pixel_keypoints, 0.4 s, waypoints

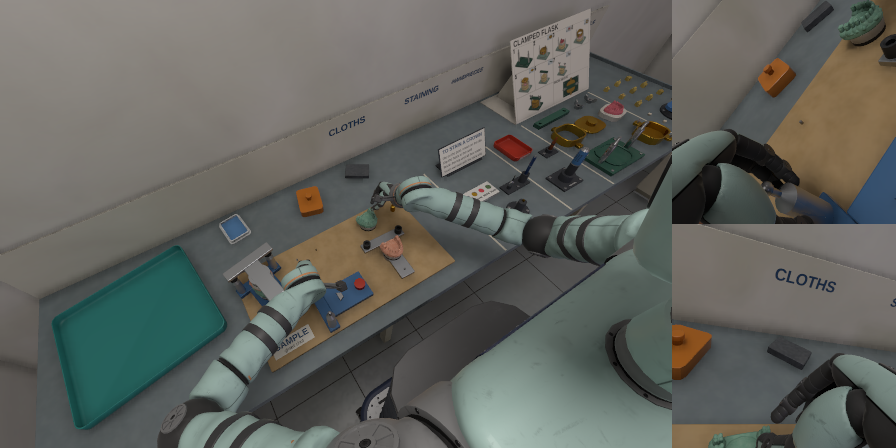R 110 -57 928, -40 53 74, 1 -81 59, 5, tips 13 27 104, 13 52 105, 6 37 62. L -66 155 830, 9 60 80, 31 74 -59, 24, tips 12 -22 104, 20 -58 105, 6 -58 105. Base. Camera 827, -8 -59 -80

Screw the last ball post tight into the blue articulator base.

R558431501536473504536466498t500500500i500500500m500500500 L466552499479591507469580494t501498500i499503500m500499500 B500500500
